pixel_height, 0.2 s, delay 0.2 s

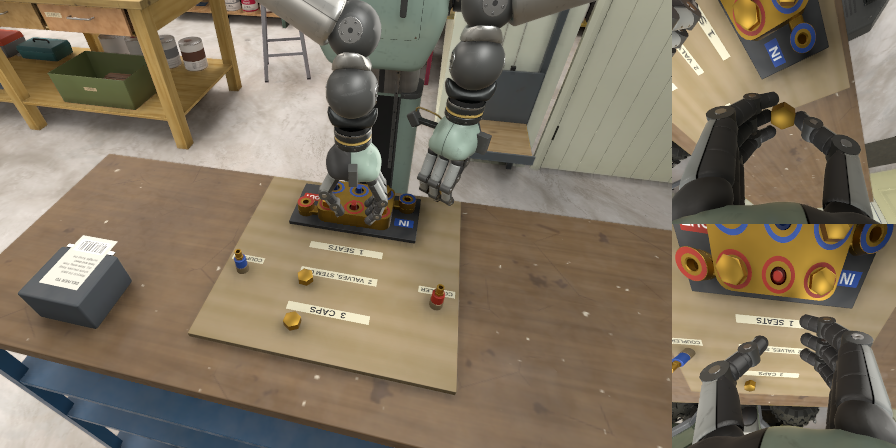R 24 505 539, 3 100 0, 100 -3 -4, 37, tips 0 -28 145, 23 26 146, 0 27 147, -23 26 147. L 193 481 565, -4 100 -4, 68 6 73, 23, tips 0 20 145, 23 -15 145, 0 -21 147, -23 -16 145. Base. Camera 618, -1 71 70, 100 2 0

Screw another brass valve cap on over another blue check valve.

R326241110499511500501t500499500i500501500m500500500r500500499 L392183131500500501485t500494498i500500500m500509497r500500500 B500500500
